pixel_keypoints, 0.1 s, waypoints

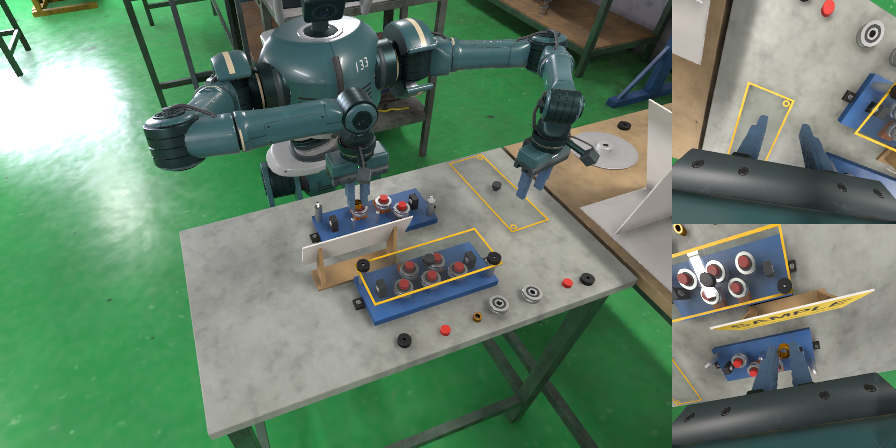R 44 -47 895, 4 70 71, -94 27 -21, 17. L 435 -80 981, 4 69 73, -86 39 -32, 45. Base. Camera 1656, -3 -69 -72

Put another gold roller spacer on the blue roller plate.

R516373551524440546511445548 L709379501682454500702438500 B500500500
